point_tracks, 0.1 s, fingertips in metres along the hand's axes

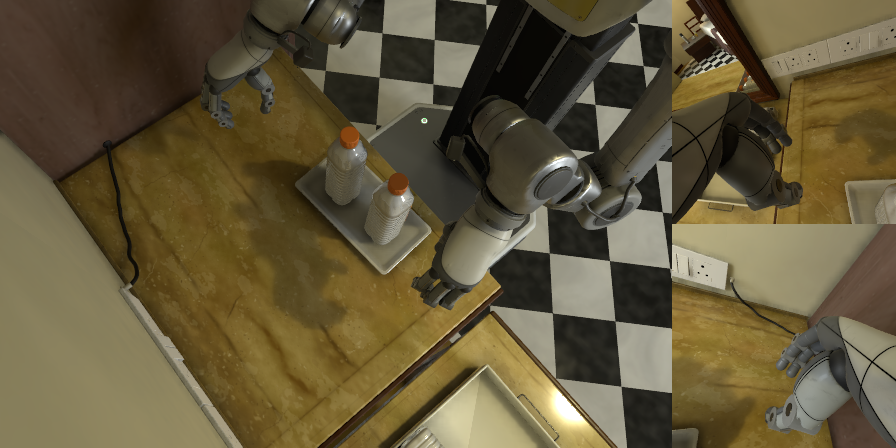R -149 -183 909, 7 46 89, -96 26 -5, 46, tips 13 19 134, 25 81 135, 6 81 135, -11 81 131. L 142 61 817, -16 22 96, 42 -87 27, 46, tips 13 -20 134, 25 -82 136, 6 -81 135, -11 -82 131. Camera 1736, 4 -35 -94
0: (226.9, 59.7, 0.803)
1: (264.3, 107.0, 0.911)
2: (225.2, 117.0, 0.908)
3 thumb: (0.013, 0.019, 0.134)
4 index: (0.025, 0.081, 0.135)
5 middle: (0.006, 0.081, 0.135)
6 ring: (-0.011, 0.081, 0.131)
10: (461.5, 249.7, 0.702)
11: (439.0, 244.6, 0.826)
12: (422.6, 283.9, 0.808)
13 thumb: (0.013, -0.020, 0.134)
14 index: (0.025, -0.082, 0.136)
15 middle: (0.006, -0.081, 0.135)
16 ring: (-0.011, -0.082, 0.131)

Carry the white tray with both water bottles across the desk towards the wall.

0: (237.4, 65.5, 0.826)
1: (273.1, 115.0, 0.929)
2: (238.6, 120.7, 0.931)
3 thumb: (0.013, 0.021, 0.134)
4 index: (0.025, 0.076, 0.135)
5 middle: (0.006, 0.076, 0.135)
6 ring: (-0.011, 0.077, 0.131)
10: (462.0, 251.8, 0.726)
11: (433.6, 244.6, 0.848)
12: (424.3, 280.9, 0.834)
13 thumb: (0.013, -0.022, 0.134)
14 index: (0.025, -0.076, 0.135)
15 middle: (0.006, -0.076, 0.135)
16 ring: (-0.011, -0.077, 0.131)
